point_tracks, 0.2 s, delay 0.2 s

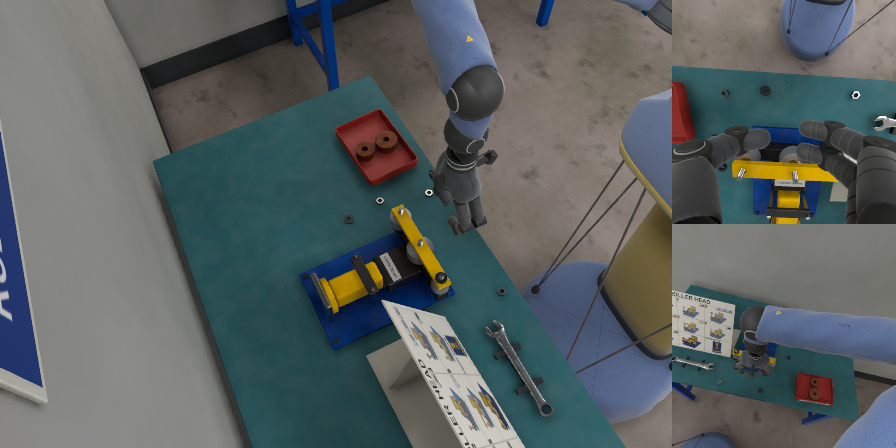R 249 -26 1206, 8 51 85, 41 76 -50, 31, tips 0 -27 158, 15 27 160, -15 26 160. Base. Camera 1182, -8 -51 -86
0: (456.6, 178.2, 1.103)
1: (444.8, 201.8, 1.218)
2: (457.1, 219.8, 1.193)
3: (0.000, -0.027, 0.158)
4: (0.015, 0.027, 0.160)
5: (-0.015, 0.026, 0.160)
base: (0.000, 0.000, 0.000)

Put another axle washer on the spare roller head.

0: (455.7, 177.5, 1.181)
1: (444.8, 199.3, 1.297)
2: (456.4, 216.4, 1.271)
3: (0.000, -0.028, 0.158)
5: (-0.015, 0.027, 0.160)
